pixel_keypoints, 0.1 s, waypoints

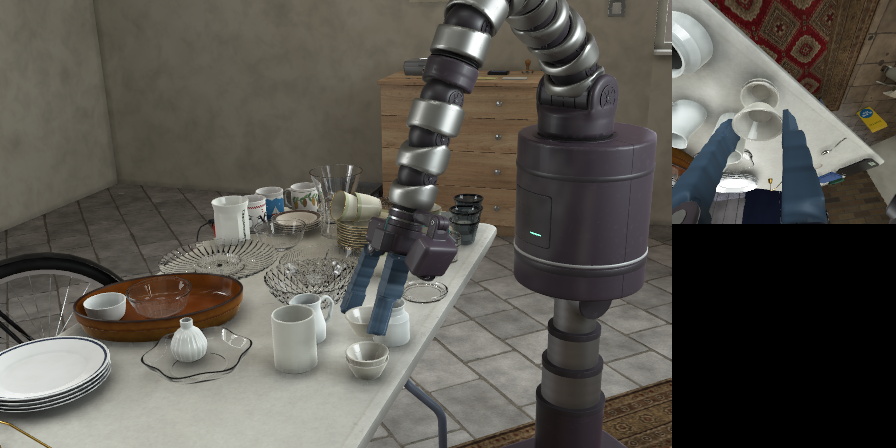R 69 179 1334, -26 96 9, 50 21 -84, 78. Camera 707, -4 -95 -31

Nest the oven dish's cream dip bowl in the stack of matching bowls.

R557561502526647499552671507
